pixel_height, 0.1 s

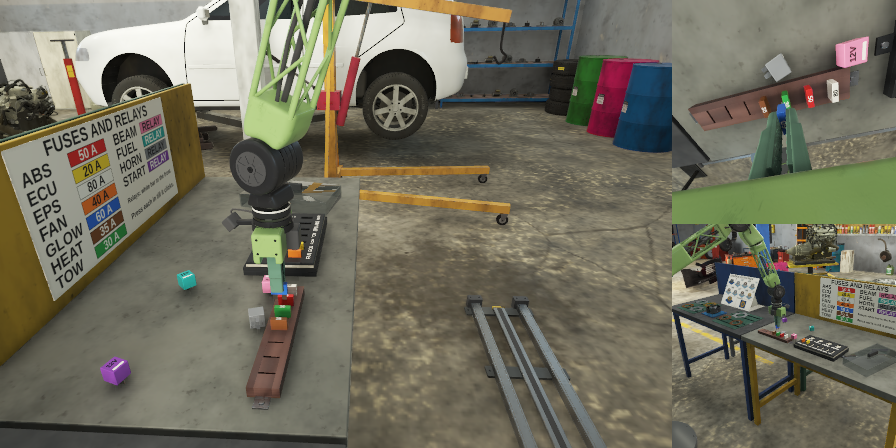R -111 431 644, 0 100 0, 7 0 100, 8. Base. Camera 510, -1 42 91, 100 2 0

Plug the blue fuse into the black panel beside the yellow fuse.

R283272079501500500492 B500500500
